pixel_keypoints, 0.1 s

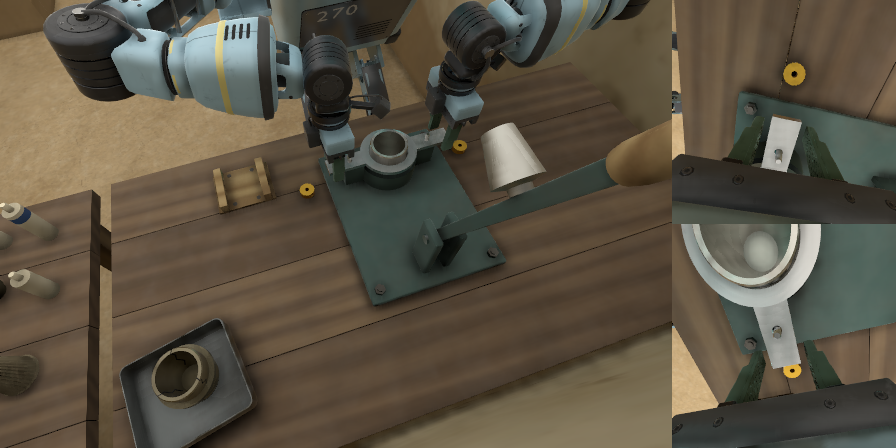R -4 -117 680, 4 49 87, 30 83 -47, 49. L 211 -183 705, 3 47 88, 30 84 -46, 49. Base. Camera 602, -4 -48 -88

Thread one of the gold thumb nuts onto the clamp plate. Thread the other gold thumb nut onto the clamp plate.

R488341497 L623290501 B500500500
